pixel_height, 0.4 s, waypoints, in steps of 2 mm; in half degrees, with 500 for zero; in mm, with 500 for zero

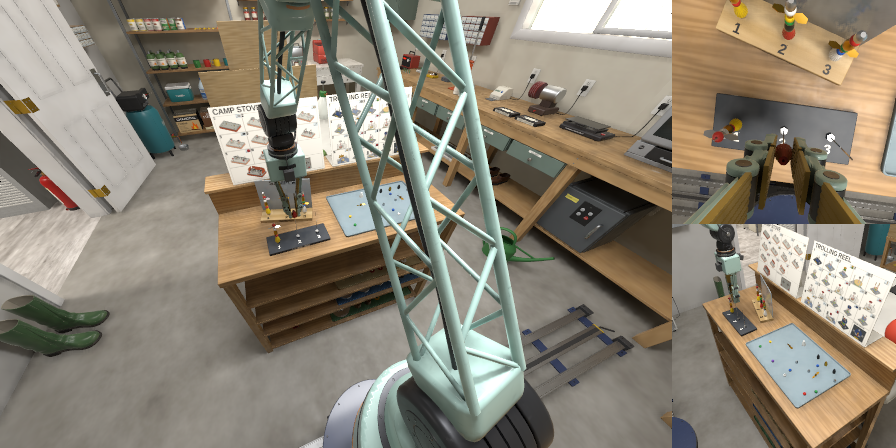R -164 566 651, 0 100 0, 94 0 34, 19. Camera 1583, 0 70 71, 100 0 0

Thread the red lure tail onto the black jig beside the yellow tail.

R293211505500500500495
